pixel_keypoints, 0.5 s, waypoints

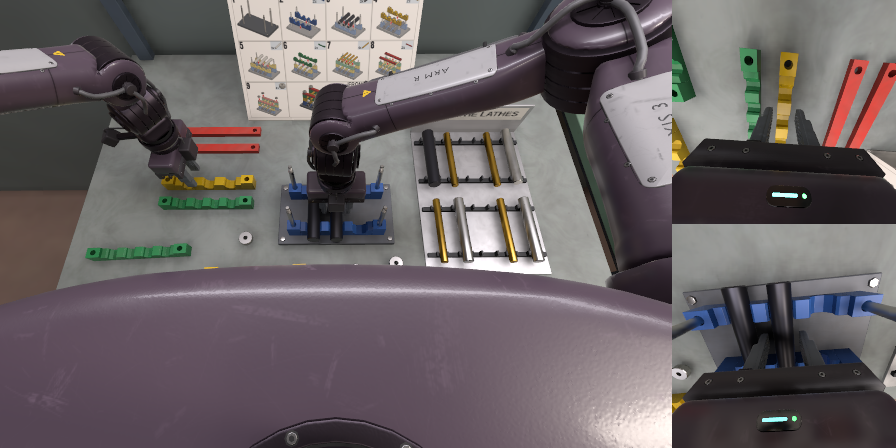R 0 -37 697, 0 36 93, 100 -1 0, 42. L -326 -112 708, 0 37 93, -1 -93 37, 32. Base. Head 0 68. Camera 664, 0 -37 -93

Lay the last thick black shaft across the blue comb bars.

R508403408491451423521451423 L329376500358410500354440500 B500500500
